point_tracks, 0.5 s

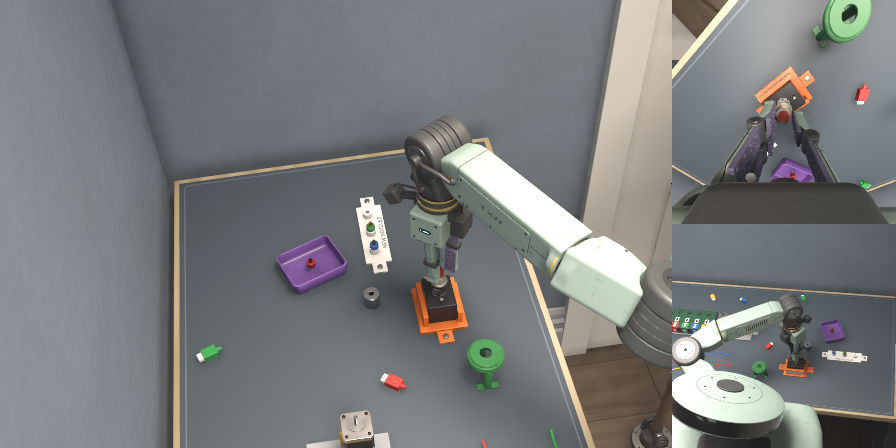R 156 64 1393, 8 67 74, -52 66 -54, 21. Base. Camera 1190, -8 -67 -74
0: (437.6, 211.1, 1.305)
1: (443.6, 255.8, 1.404)
2: (431.3, 274.2, 1.382)
base: (0.000, 0.000, 0.000)

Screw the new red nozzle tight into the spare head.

0: (437.9, 210.7, 1.305)
1: (430.4, 256.3, 1.405)
2: (445.3, 273.7, 1.380)
